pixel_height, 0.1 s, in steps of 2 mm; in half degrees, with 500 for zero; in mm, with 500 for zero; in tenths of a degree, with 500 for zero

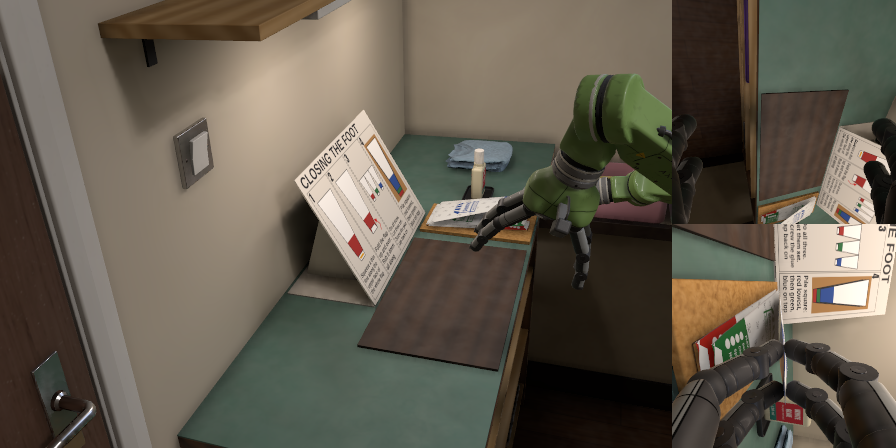R 393 714 1428, -91 23 33, -22 -97 8, 0, tips 18 -7 149, 18 8 149, -18 8 149, -18 -8 148. L 242 508 846, -24 93 28, -91 -32 27, 126, tips 19 74 147, 18 -74 146, -18 -74 146, -18 74 146. Base. Camera 1572, -3 46 89, 100 6 0

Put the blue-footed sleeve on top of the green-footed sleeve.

R526203424499500498500t500509496i500488495m500489495r500510496 L528253532t500501500i500500499m500500500r500500500 B500500500
